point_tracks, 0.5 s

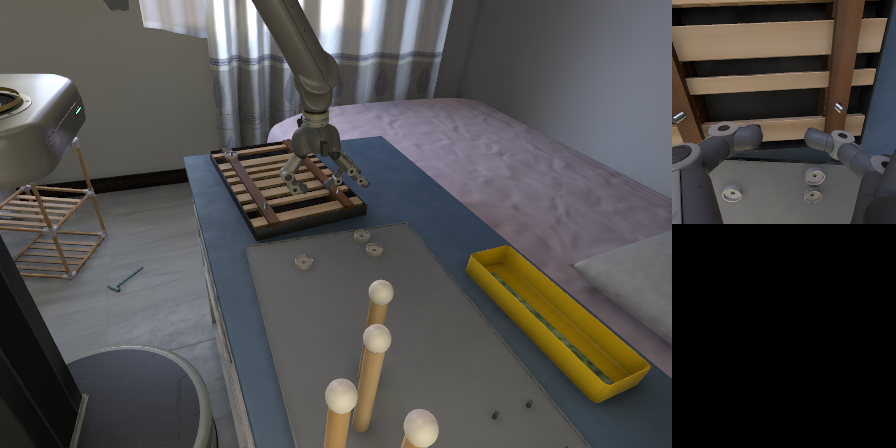R -50 -87 1013, -3 80 59, 93 -20 32, 43, tips 0 -34 158, 30 124 157, 0 32 160, -30 122 160. Base. Camera 1366, 7 -82 -57
0: (314.8, 143.9, 0.941)
1: (302.8, 190.3, 1.003)
2: (326.6, 185.9, 1.022)
3: (0.000, -0.034, 0.158)
4: (0.030, 0.124, 0.157)
5: (0.000, 0.032, 0.160)
6: (-0.030, 0.122, 0.160)
base: (0.000, 0.000, 0.000)

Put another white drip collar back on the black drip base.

0: (360.7, 170.0, 0.881)
1: (344.9, 217.5, 0.943)
2: (369.8, 212.9, 0.961)
3: (0.000, -0.035, 0.158)
6: (-0.030, 0.125, 0.156)
